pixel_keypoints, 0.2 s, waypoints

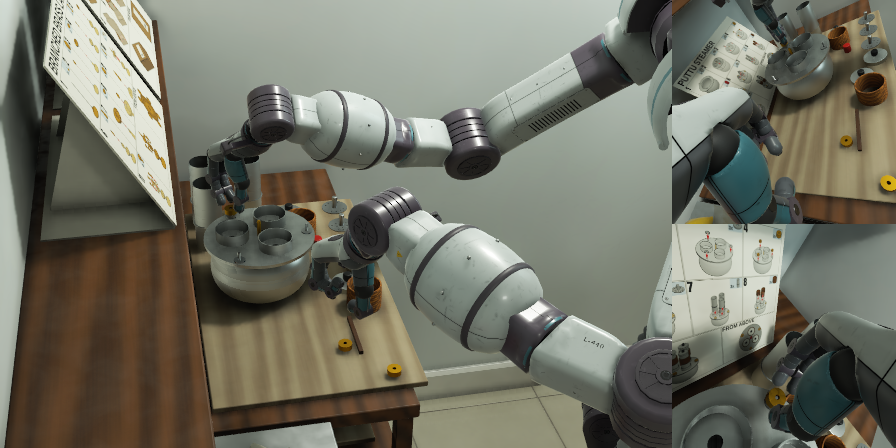R -207 -50 2015, 0 85 52, -63 -40 67, 23, tips 21 35 153, 34 78 154, 9 79 155. L 9 132 1645, -1 85 52, 66 39 -64, 18, tips 24 -32 133, 25 -85 135, 9 -55 93. Base. Camera 1174, 1 -85 -52

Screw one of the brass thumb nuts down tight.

R392381500403469499388455501t500499500i500503500m500504500 L505528500513630499496612501t500499501i500499500m500500500 B500500500
